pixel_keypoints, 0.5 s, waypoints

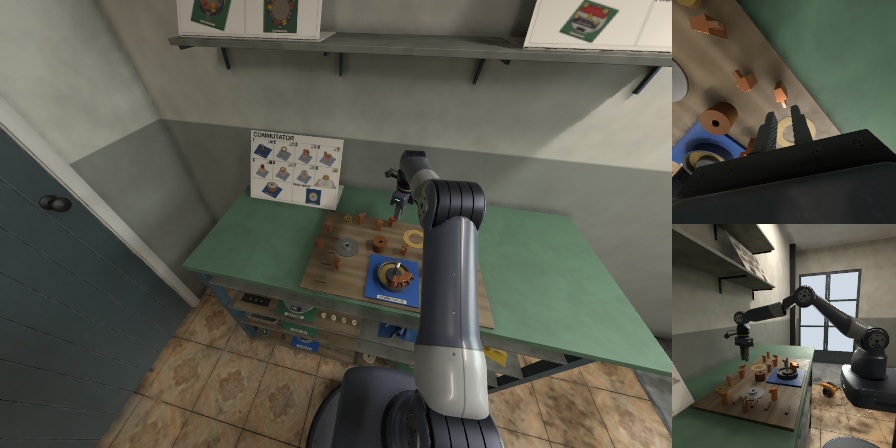R 242 -40 866, 0 70 72, 60 -57 55, 22. Base. Camera 690, 0 -70 -72

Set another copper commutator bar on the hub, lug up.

R566458534558498531562488531
